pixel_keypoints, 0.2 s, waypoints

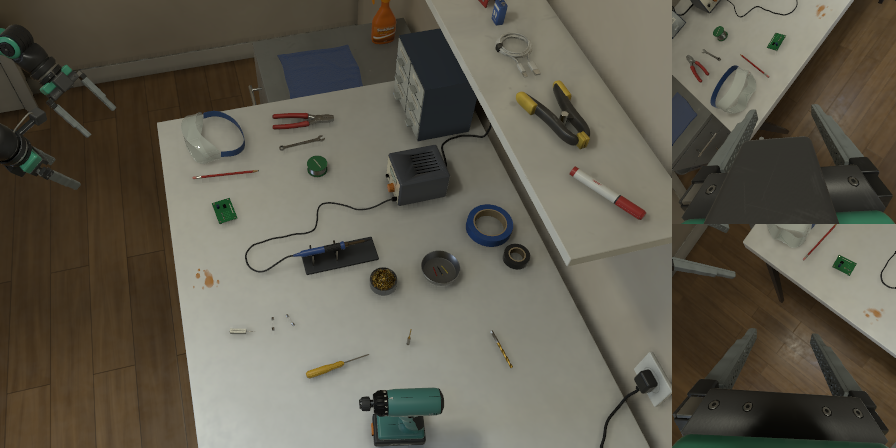R -592 -112 1420, 22 21 95, 73 61 -31, 80. L -579 -255 1604, 61 64 47, -56 76 -33, 80. Base. Camera 1346, 0 -58 -82

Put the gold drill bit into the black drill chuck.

R189395500213401500240442500 L224288500 B541494481
